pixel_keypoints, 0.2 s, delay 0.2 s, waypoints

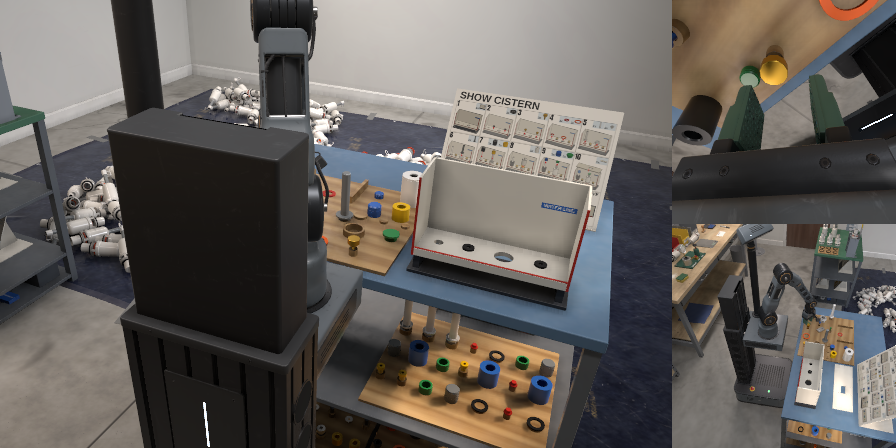R -130 -41 1324, -3 88 47, 53 41 -74, 44. Base. Camera 701, 3 -87 -48

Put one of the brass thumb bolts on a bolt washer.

R439406507433470507445487507 B500500500
